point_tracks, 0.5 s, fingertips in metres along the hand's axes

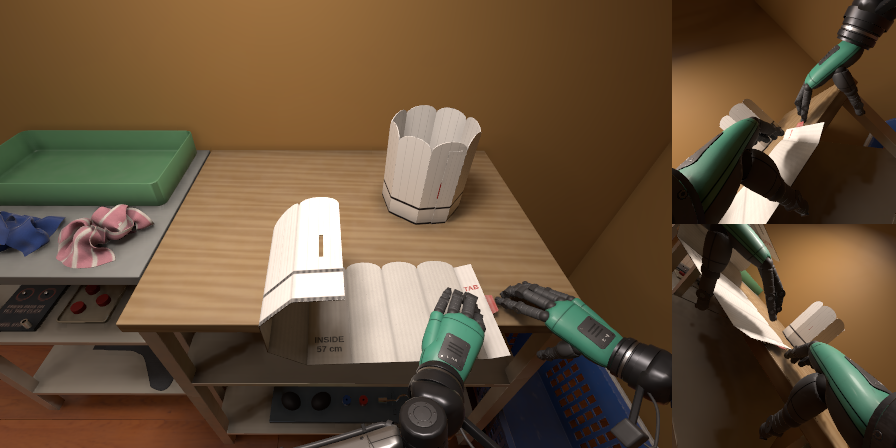R 336 184 593, -23 26 94, -55 -83 9, 96, tips 15 -12 123, 21 106 124, 4 106 126, -13 107 122, -28 105 102. L 199 185 549, 21 19 96, -48 87 -7, 96, tips 15 12 123, 21 -103 125, 4 -106 126, -12 -107 122, -28 -104 102. Base. Head 0 36. Camera 1318, 0 -74 -67
0: (585.1, 328.3, 0.480)
1: (542.1, 353.6, 0.588)
2: (502.8, 298.2, 0.598)
3 thumb: (0.015, -0.012, 0.123)
4 index: (0.021, 0.106, 0.124)
5 middle: (0.004, 0.106, 0.126)
6 ring: (-0.013, 0.107, 0.122)
7 little: (-0.028, 0.105, 0.102)
10: (467.8, 346.3, 0.434)
11: (438.8, 366.2, 0.545)
12: (470.5, 303.4, 0.554)
13 thumb: (0.015, 0.012, 0.123)
14 index: (0.021, -0.103, 0.125)
15 middle: (0.004, -0.106, 0.126)
16 ring: (-0.012, -0.107, 0.122)
17 little: (-0.028, -0.104, 0.102)
base: (0.000, 0.000, 0.000)
head: (-0.001, 0.628)

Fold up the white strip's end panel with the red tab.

0: (580.7, 328.1, 0.481)
1: (538.4, 353.5, 0.588)
2: (499.3, 298.0, 0.599)
4 index: (0.021, 0.106, 0.125)
10: (479.1, 357.6, 0.457)
11: (448.8, 374.5, 0.568)
12: (479.1, 314.2, 0.577)
13 thumb: (0.015, 0.013, 0.123)
14 index: (0.021, -0.106, 0.124)
16 ring: (-0.012, -0.106, 0.121)
